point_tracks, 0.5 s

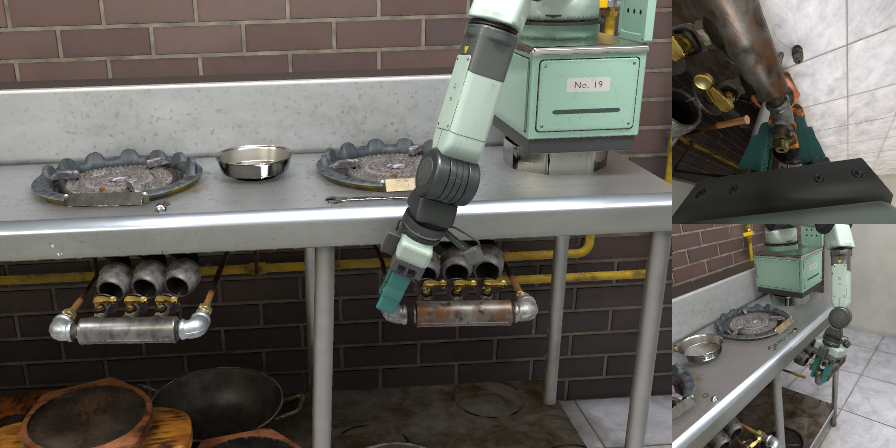R 83 116 1196, -35 82 46, -15 43 -89, 35. Camera 1256, -2 -94 -33
0: (418.0, 234.5, 1.141)
1: (389.2, 287.1, 1.220)
2: (386.1, 305.0, 1.172)

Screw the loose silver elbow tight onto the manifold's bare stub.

0: (417.9, 238.5, 1.133)
1: (379.7, 292.5, 1.200)
2: (397.5, 310.8, 1.171)
